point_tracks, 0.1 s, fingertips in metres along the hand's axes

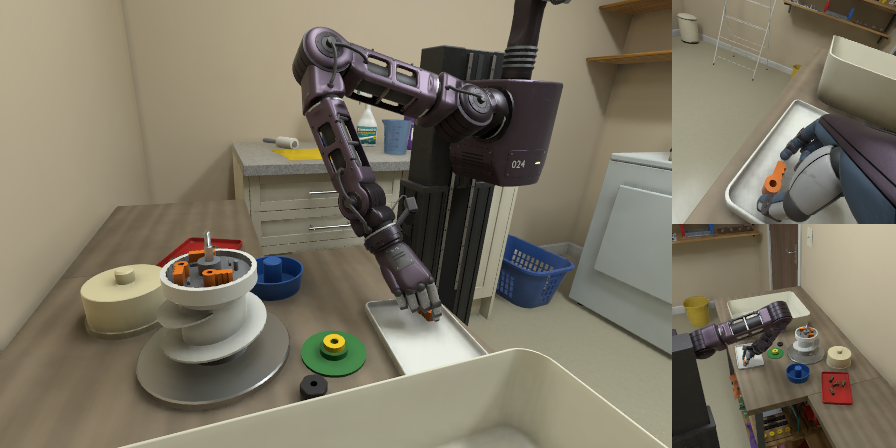R 148 135 574, 36 83 44, 31 34 -89, 27, tips 13 13 105, 13 67 105, 5 37 62, -8 34 55, -18 33 50. Base. Camera 1139, 4 -94 -34
0: (405.2, 247.1, 0.522)
1: (417.6, 297.9, 0.595)
2: (432.8, 313.4, 0.553)
3 thumb: (0.013, 0.013, 0.105)
4 index: (0.013, 0.067, 0.105)
5 middle: (0.005, 0.037, 0.062)
6 ring: (-0.008, 0.034, 0.055)
7 little: (-0.018, 0.033, 0.050)
base: (0.000, 0.000, 0.000)

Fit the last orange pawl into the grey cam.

0: (405.2, 247.1, 0.522)
1: (418.2, 298.5, 0.593)
2: (432.1, 312.6, 0.555)
3 thumb: (0.013, 0.018, 0.105)
4 index: (0.013, 0.062, 0.105)
5 middle: (0.005, 0.036, 0.062)
6 ring: (-0.008, 0.033, 0.055)
7 little: (-0.018, 0.033, 0.049)
